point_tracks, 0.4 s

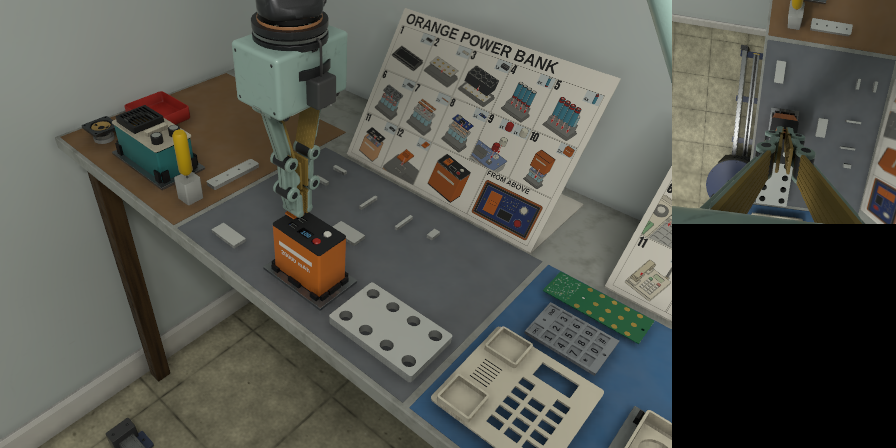R -56 -38 832, -1 77 64, 68 -46 56, 4. Camera 643, 1 -77 -64
0: (293.3, 124.0, 0.755)
1: (290.4, 200.6, 0.826)
2: (302.3, 193.4, 0.839)

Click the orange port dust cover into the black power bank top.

0: (293.4, 131.2, 0.763)
1: (291.3, 206.2, 0.834)
2: (301.3, 200.2, 0.845)
